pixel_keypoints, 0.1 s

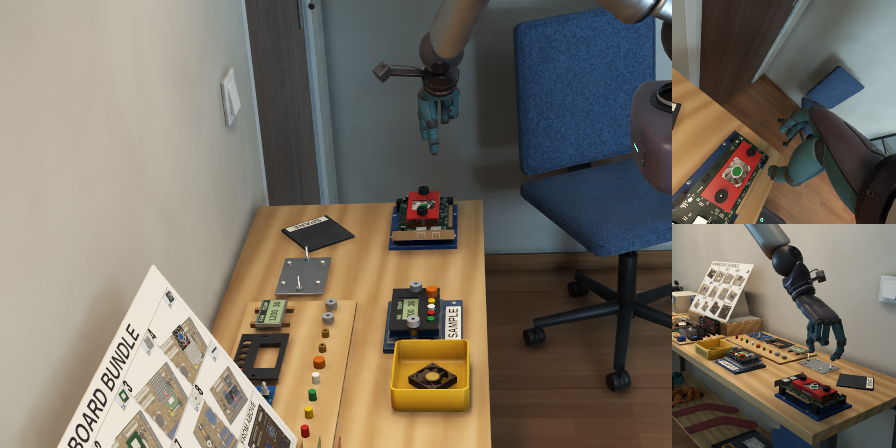R 177 -155 2033, 8 89 44, -2 -44 90, 55, tips 15 12 125, 24 82 126, 6 82 126, -10 41 64, -22 39 57. Base. Camera 1756, -8 -89 -44

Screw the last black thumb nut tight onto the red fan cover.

R611264493628365494599348491t500497500i500502500m500502500r500500501l500500502 B500500500
